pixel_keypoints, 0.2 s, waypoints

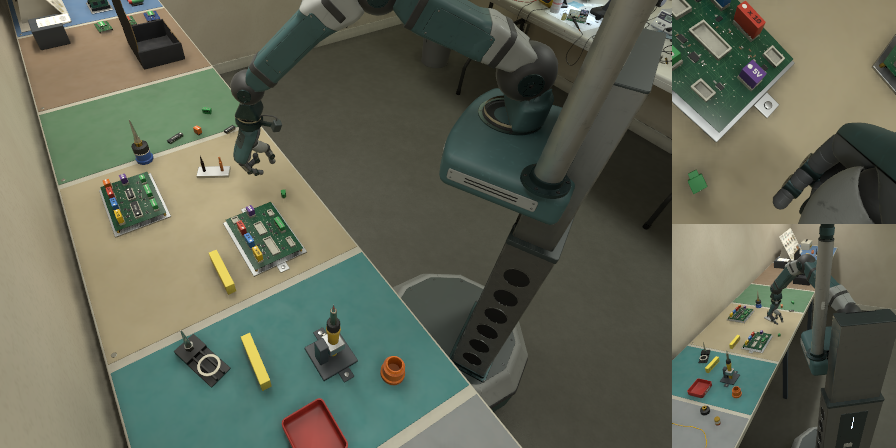R -187 -154 1173, 42 32 85, -75 65 13, 15, tips 14 26 124, 15 68 126, 6 44 74. Base. Camera 849, 1 -66 -75

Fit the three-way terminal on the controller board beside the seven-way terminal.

R416387491443418496429430494t499500500i501500500m500500499
